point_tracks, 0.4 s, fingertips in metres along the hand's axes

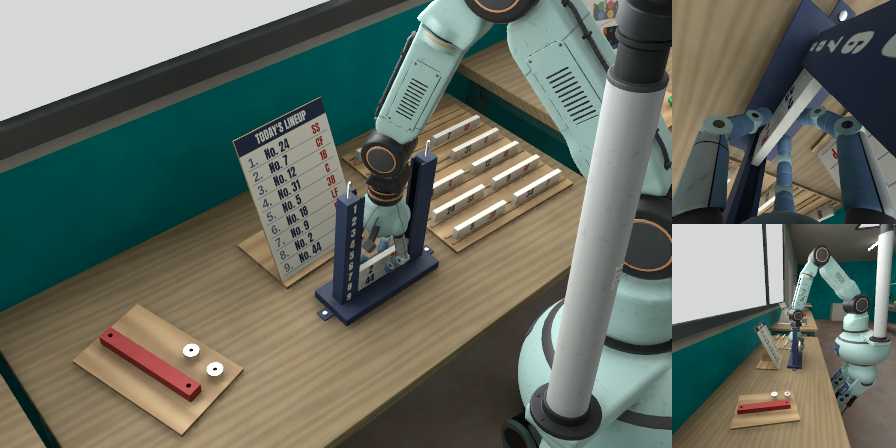R 78 60 1354, -3 72 69, -67 -53 53, 33, tips 0 -25 146, 21 13 145, -21 13 146. Base. Camera 1036, 3 -72 -69
0: (382.8, 207.4, 1.271)
1: (388.5, 264.7, 1.340)
2: (367.9, 248.5, 1.368)
3 thumb: (0.000, -0.025, 0.146)
4 index: (0.021, 0.013, 0.145)
5 middle: (-0.021, 0.013, 0.146)
base: (0.000, 0.000, 0.000)

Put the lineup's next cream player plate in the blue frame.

0: (383.1, 204.2, 1.266)
1: (388.7, 261.9, 1.335)
2: (368.1, 245.7, 1.363)
4 index: (0.021, 0.012, 0.147)
